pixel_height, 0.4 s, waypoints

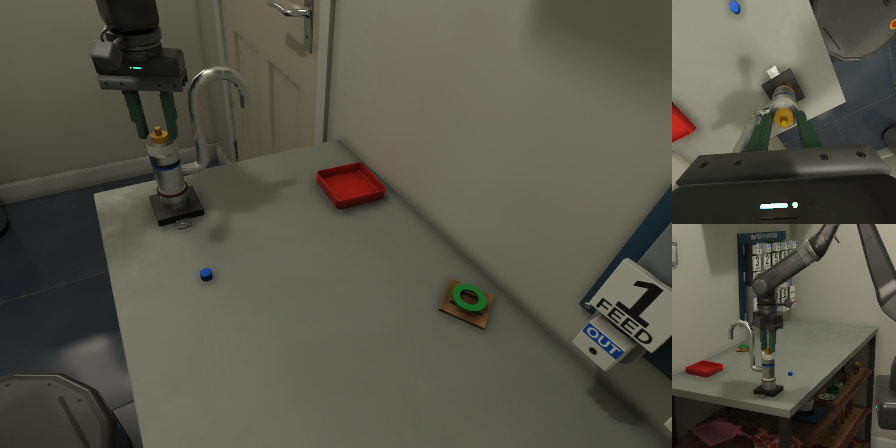R -262 320 570, 0 100 0, -100 0 -9, 34. Base. Camera 481, 5 66 75, 100 -7 0

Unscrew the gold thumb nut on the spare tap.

R156129161500568500500
